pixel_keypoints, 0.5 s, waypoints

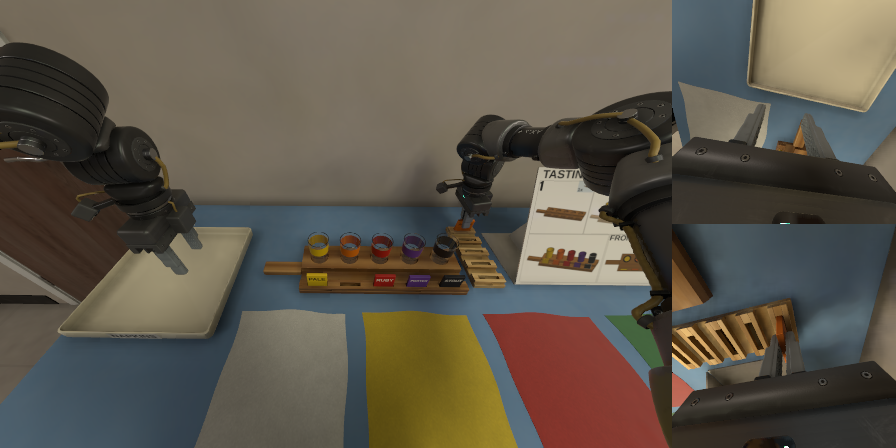R 403 -4 701, 17 72 67, 2 -68 73, 7. L -291 62 439, 1 73 68, 1 -68 73, 51. Base. Head 0 43. Camera 1346, 0 -73 -68

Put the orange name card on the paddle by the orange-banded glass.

R646425425637481438634475430 B500500500 E499500
